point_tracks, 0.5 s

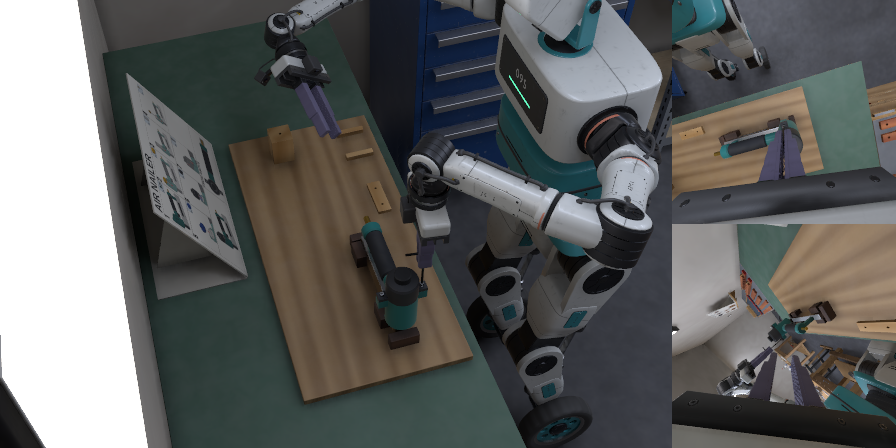R -15 -190 1785, 41 85 -33, 61 2 79, 26. L 158 62 1574, 3 64 77, 14 76 -64, 3. Base. Camera 1487, -3 -65 -76
0: (304.2, 82.1, 1.824)
1: (320.6, 128.1, 1.766)
2: (334.6, 130.4, 1.803)
10: (426.5, 214.0, 1.482)
11: (424.6, 262.7, 1.566)
12: (422.0, 252.5, 1.581)
base: (0.000, 0.000, 0.000)

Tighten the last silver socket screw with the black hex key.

0: (304.1, 82.5, 1.824)
1: (320.6, 128.4, 1.766)
2: (334.5, 130.8, 1.803)
10: (426.4, 214.4, 1.483)
11: (418.0, 261.4, 1.570)
12: (428.5, 255.4, 1.578)
